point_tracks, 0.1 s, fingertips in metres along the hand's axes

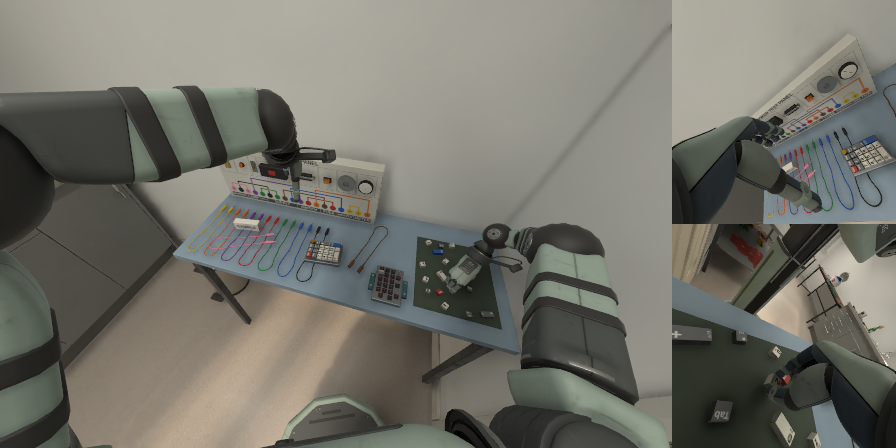R 370 200 698, -1 67 74, -82 42 -39, 5, tips 13 26 105, 13 51 106, 6 37 59, -9 34 52. L -94 -94 529, 0 68 73, 13 73 -68, 81, tips 13 10 103, 18 -89 104, 3 -89 105, -11 -90 102. Base. Camera 685, 0 -68 -73
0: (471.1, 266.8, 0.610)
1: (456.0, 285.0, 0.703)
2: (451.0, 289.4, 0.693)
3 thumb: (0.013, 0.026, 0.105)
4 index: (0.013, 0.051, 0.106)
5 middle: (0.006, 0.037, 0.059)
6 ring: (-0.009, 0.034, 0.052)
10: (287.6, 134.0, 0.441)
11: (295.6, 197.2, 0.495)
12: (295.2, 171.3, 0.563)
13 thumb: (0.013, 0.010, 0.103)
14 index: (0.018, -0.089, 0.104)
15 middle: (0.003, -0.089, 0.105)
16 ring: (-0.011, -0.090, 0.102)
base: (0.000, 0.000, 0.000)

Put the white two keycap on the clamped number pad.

0: (470.9, 263.1, 0.596)
1: (455.1, 282.8, 0.688)
2: (450.9, 286.1, 0.680)
3 thumb: (0.013, 0.030, 0.104)
4 index: (0.013, 0.046, 0.104)
10: (287.2, 134.0, 0.441)
11: (295.3, 197.2, 0.495)
12: (295.0, 171.3, 0.563)
